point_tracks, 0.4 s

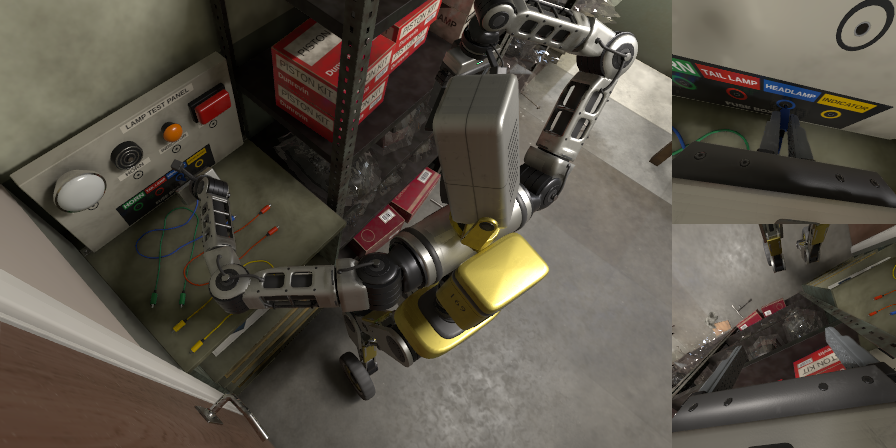R 264 -293 934, -10 45 89, -84 44 -32, 110. L -429 -121 1194, -60 -19 78, 68 -63 38, 12. Base. Camera 1094, 7 -46 -89
0: (474.0, 47.9, 0.827)
1: (474.1, 82.4, 0.955)
2: (430.8, 102.3, 0.913)
10: (199.8, 185.8, 1.100)
11: (189.8, 177.6, 1.200)
12: (180.6, 184.3, 1.188)
base: (0.000, 0.000, 0.000)

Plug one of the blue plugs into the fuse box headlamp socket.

10: (197.1, 183.4, 1.103)
11: (185.5, 176.7, 1.200)
12: (179.9, 180.8, 1.193)
